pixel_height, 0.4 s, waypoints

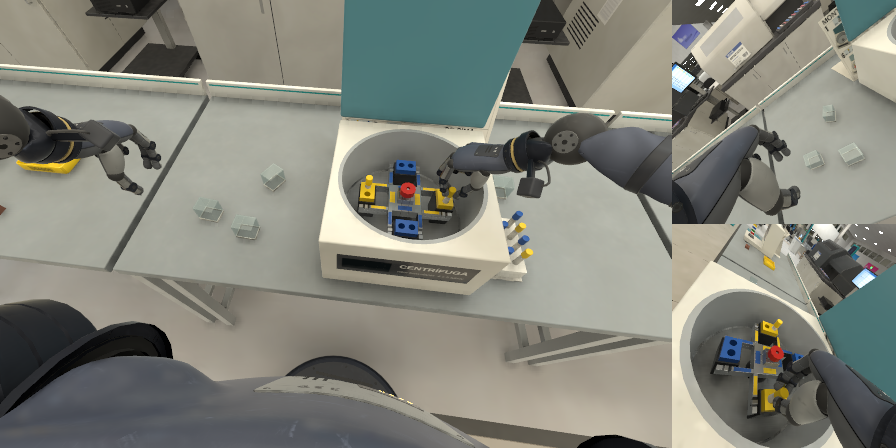R 248 481 379, -3 100 3, -82 -4 58, 7, tips 15 36 124, 24 57 125, 6 58 125, -10 43 56, -22 41 51. L -342 386 342, 0 100 0, -6 0 -100, 44, tips 15 -17 124, 24 -76 126, 7 -76 125, -10 -40 66, -21 -39 59. Base. Camera 665, 0 85 53, 100 0 0

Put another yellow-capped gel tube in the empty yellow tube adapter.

R450193175499500499493t502512496i498494498m500494497r501499500l500500500 L143174279500501500499t500500500i500500500m500501500r500500500l501500500 B500500500
